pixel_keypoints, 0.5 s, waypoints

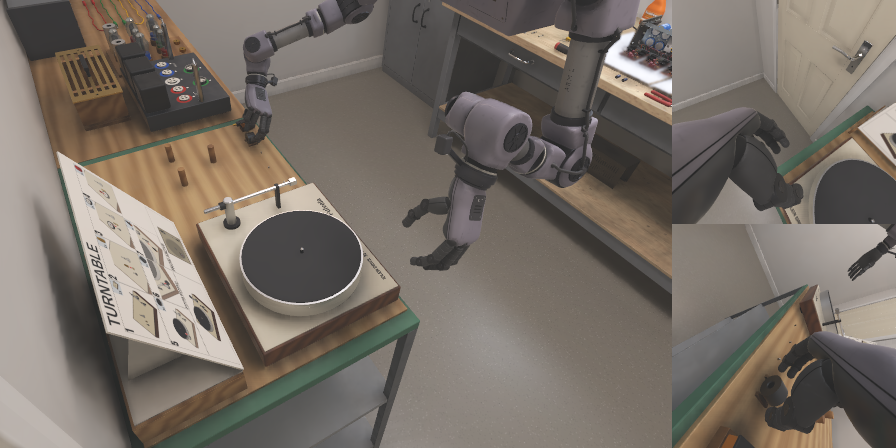R -258 -280 1357, -46 79 40, 55 61 -57, 51, tips 15 14 124, 23 79 126, 5 80 125, -11 40 66, -27 38 59. L 134 28 751, -61 37 70, -22 -93 29, 52, tips 15 -13 124, 24 -81 125, 5 -81 125, -14 -81 122, -35 -80 110. Base. Camera 1697, 4 -69 -72

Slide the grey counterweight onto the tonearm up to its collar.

R430316505411361503420375508t501504500i500495500m500497501r500500499l500501500 L635483500572496499583552501t500500500i500499500m500500500r500499500l500500500 B500500500
